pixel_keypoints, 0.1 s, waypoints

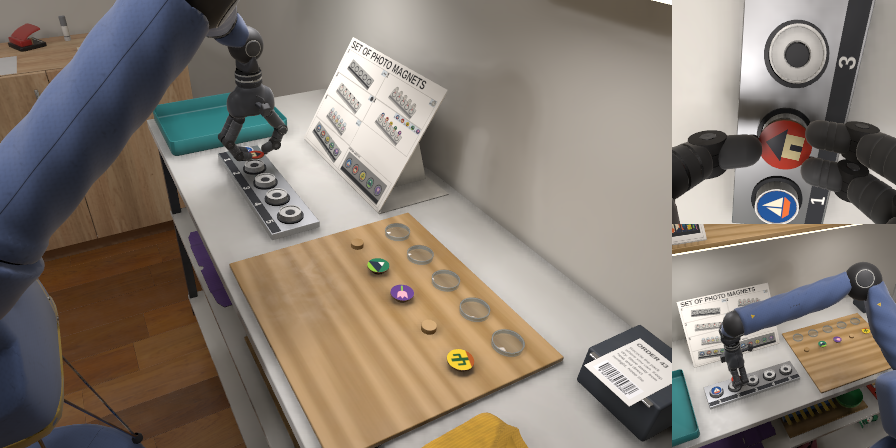R -195 -169 1302, 0 82 57, -87 28 -41, 30, tips 0 -28 159, 15 25 160, -15 24 160. Base. Camera 672, 0 -82 -57

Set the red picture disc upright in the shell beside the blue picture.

R413332512424398510412403513t500503499i500499500m500499500 B500501500
